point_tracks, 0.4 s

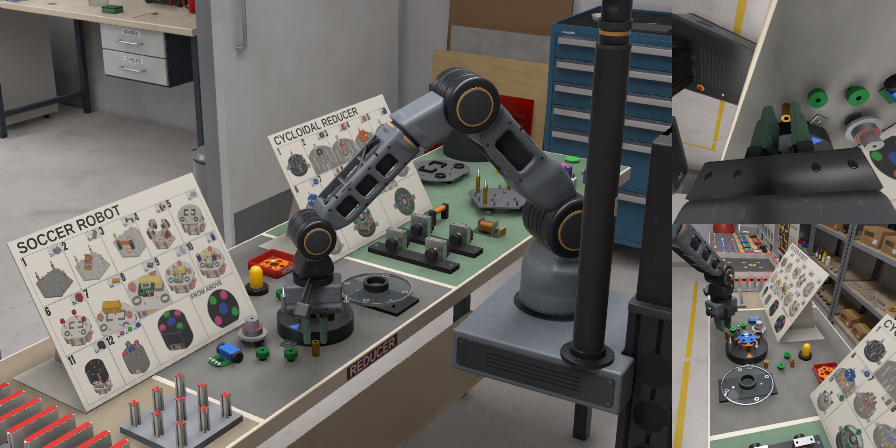R -36 191 1801, 2 93 38, -100 3 -2, 17. Base. Camera 899, -2 -93 -37
0: (312.1, 269.8, 1.756)
1: (325.0, 331.8, 1.801)
2: (303.6, 332.6, 1.801)
base: (0.000, 0.000, 0.000)

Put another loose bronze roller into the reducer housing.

0: (312.1, 272.5, 1.757)
1: (324.9, 334.6, 1.803)
2: (303.5, 335.3, 1.802)
